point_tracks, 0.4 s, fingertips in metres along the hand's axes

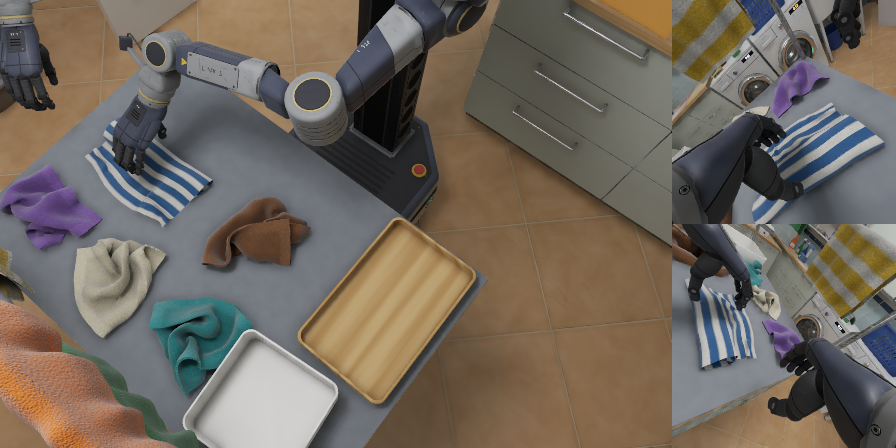R -578 -268 1171, 1 50 87, 6 86 -50, 50, tips 15 15 125, 21 79 125, 4 79 126, -12 80 122, -27 82 109. L -387 -154 1170, -3 40 92, 68 -66 31, 72, tips 15 -3 124, 21 -90 125, 4 -90 126, -13 -91 122, -28 -92 108. Base. Camera 1099, 0 -37 -93
0: (20.5, 45.2, 1.067)
1: (52.3, 77.9, 1.188)
2: (46.0, 103.7, 1.154)
3 thumb: (0.015, 0.015, 0.125)
4 index: (0.021, 0.079, 0.125)
5 middle: (0.004, 0.079, 0.126)
6 ring: (-0.012, 0.080, 0.122)
7 little: (-0.027, 0.082, 0.109)
10: (125.3, 112.7, 1.060)
11: (161.2, 132.5, 1.184)
12: (125.5, 160.9, 1.156)
13 thumb: (0.015, -0.003, 0.124)
14 index: (0.021, -0.090, 0.125)
15 middle: (0.004, -0.090, 0.126)
16 ring: (-0.013, -0.091, 0.122)
17 little: (-0.028, -0.092, 0.108)
base: (0.000, 0.000, 0.000)

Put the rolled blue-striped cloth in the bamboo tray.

0: (20.5, 45.3, 1.067)
1: (52.2, 78.0, 1.188)
2: (46.0, 103.7, 1.154)
4 index: (0.021, 0.080, 0.126)
7 little: (-0.027, 0.081, 0.109)
10: (131.1, 114.8, 1.079)
11: (165.8, 134.1, 1.203)
12: (130.9, 162.1, 1.175)
15 middle: (0.004, -0.091, 0.125)
